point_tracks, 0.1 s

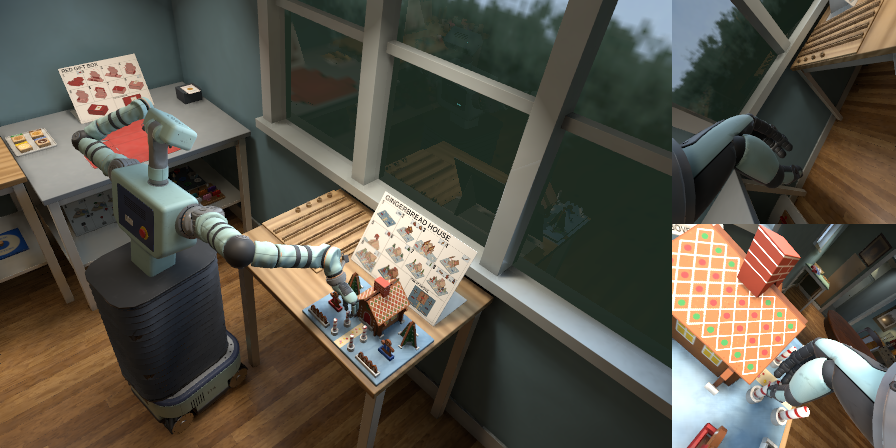R 42 282 1560, -2 76 65, 65 51 -57, 11, tips 13 28 105, 17 52 105, 2 51 105. L -689 -336 2038, -6 77 64, -94 18 -30, 22, tips 12 -22 105, 18 -57 105, 4 -57 105. Base. Camera 1297, 5 -77 -64
0: (349.5, 284.6, 1.482)
1: (344.8, 306.4, 1.569)
2: (351.1, 312.2, 1.551)
3: (0.013, 0.028, 0.105)
4: (0.017, 0.052, 0.105)
5: (0.002, 0.051, 0.105)
10: (168.9, 118.7, 1.962)
11: (168.5, 144.9, 2.032)
12: (178.6, 143.6, 2.044)
13: (0.012, -0.022, 0.105)
14: (0.018, -0.057, 0.105)
15: (0.004, -0.057, 0.105)
base: (0.000, 0.000, 0.000)

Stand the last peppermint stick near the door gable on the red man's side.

0: (350.1, 275.7, 1.456)
1: (343.8, 296.9, 1.547)
2: (353.3, 305.6, 1.521)
3: (0.013, 0.020, 0.105)
4: (0.017, 0.058, 0.105)
5: (0.002, 0.058, 0.106)
10: (168.8, 118.7, 1.962)
11: (168.4, 144.9, 2.032)
12: (178.5, 143.6, 2.044)
13: (0.013, -0.022, 0.104)
